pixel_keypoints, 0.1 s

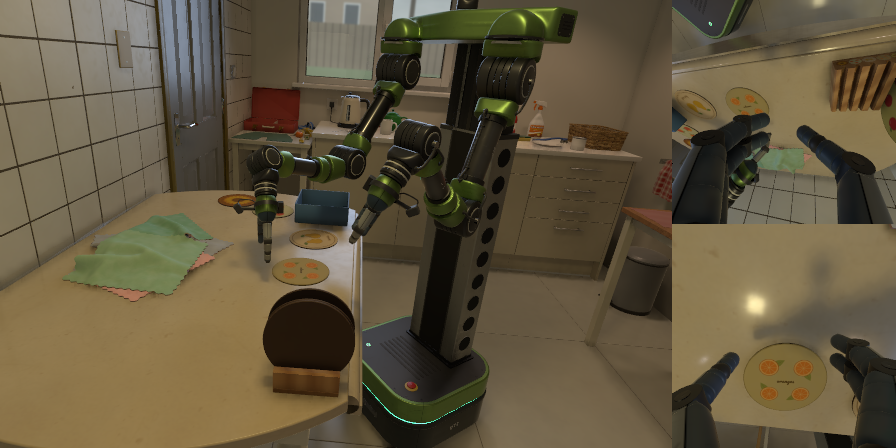R -193 64 1143, -6 92 38, -22 -38 90, 100, tips 0 -59 146, 12 58 146, -12 58 146. L 48 18 913, -43 72 55, -34 44 -83, 29, tips 0 23 146, 12 -24 147, -12 -24 147. Base. Camera 1342, 6 -93 -36

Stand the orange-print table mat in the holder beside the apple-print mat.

R431477501433553502428524501t500499500i500500500m500500500 L543464531511528532519509536t500505500i500497500m500497500 B500500500
